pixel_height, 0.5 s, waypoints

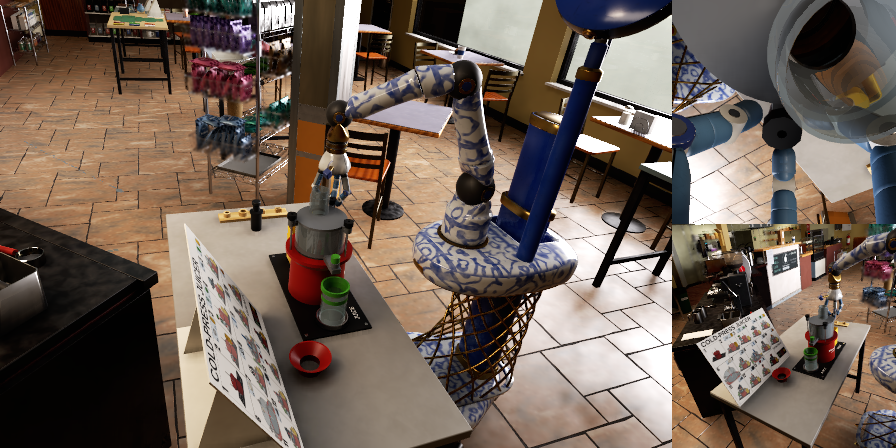R 42 605 1208, 0 100 0, -73 0 69, 33, tips 0 -25 146, 20 12 145, -21 12 146. Base. Camera 878, 4 50 87, 100 -9 0

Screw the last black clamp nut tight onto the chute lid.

R331198273500501500495t500504501i498499501m504498501 B500500500
